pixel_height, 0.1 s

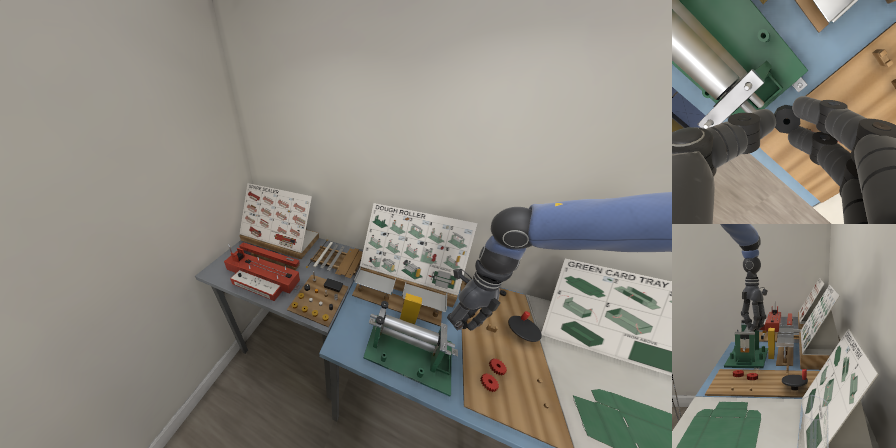R 387 634 399, 0 100 0, 93 0 36, 12, tips 0 -19 176, 15 17 178, -15 15 178. Base. Camera 828, 0 56 83, 100 1 0

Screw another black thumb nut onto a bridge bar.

R455320207500471500488t500509497i500492497m500493497 B500500500
